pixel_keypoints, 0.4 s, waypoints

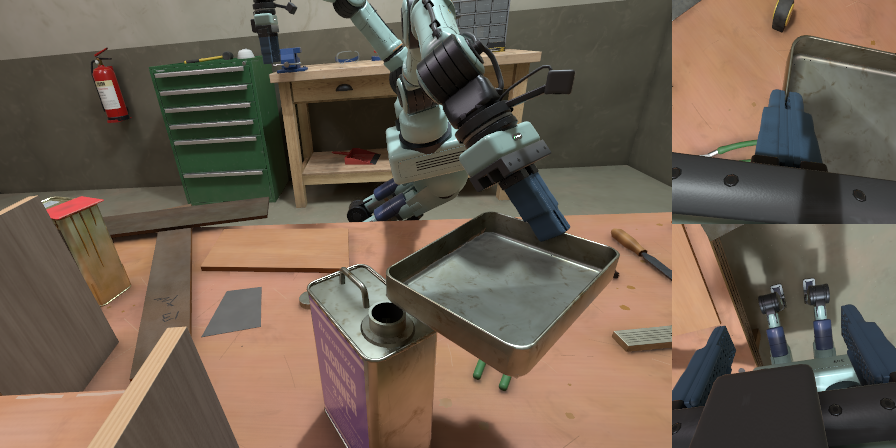R -204 -527 1154, 8 89 45, 9 -46 88, 94. L 247 3 418, 47 87 -15, -78 33 -53, 2. Camera 520, -8 -89 -45

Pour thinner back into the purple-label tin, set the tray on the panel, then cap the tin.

R429188500 L656372500708505502715497496
